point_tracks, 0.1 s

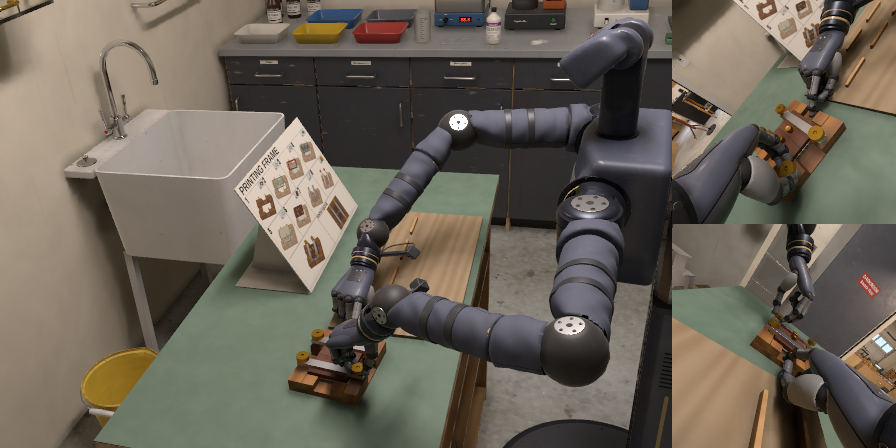R 45 229 1550, -5 98 19, -39 15 -91, 0, tips 33 78 94, 29 109 122, 5 40 64, -10 37 59, -22 38 54. L 42 269 1363, 8 86 50, 75 28 -60, 16, tips 17 -32 124, 23 -63 125, 6 -62 124, -10 -42 56, -22 -42 51. Base. Camera 966, -8 -86 -50
0: (359.2, 275.9, 1.527)
1: (357.6, 328.8, 1.559)
2: (354.2, 331.4, 1.541)
3: (0.033, 0.078, 0.094)
4: (0.029, 0.109, 0.122)
5: (0.005, 0.040, 0.064)
6: (-0.010, 0.037, 0.059)
7: (-0.022, 0.038, 0.054)
10: (352.7, 314.8, 1.304)
11: (364.6, 369.7, 1.352)
12: (349.9, 362.1, 1.374)
13: (0.017, -0.032, 0.124)
14: (0.023, -0.063, 0.125)
15: (0.006, -0.062, 0.124)
16: (-0.010, -0.042, 0.056)
17: (-0.022, -0.042, 0.051)
base: (0.000, 0.000, 0.000)

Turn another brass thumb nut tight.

0: (359.2, 282.5, 1.531)
1: (358.5, 333.7, 1.570)
2: (355.1, 336.9, 1.552)
4: (0.025, 0.081, 0.126)
6: (-0.010, 0.037, 0.058)
7: (-0.021, 0.038, 0.054)
10: (351.5, 315.3, 1.305)
11: (358.9, 369.4, 1.356)
12: (353.2, 363.3, 1.372)
13: (0.016, -0.052, 0.116)
14: (0.021, -0.050, 0.121)
15: (0.006, -0.054, 0.121)
16: (-0.010, -0.043, 0.056)
17: (-0.021, -0.042, 0.051)
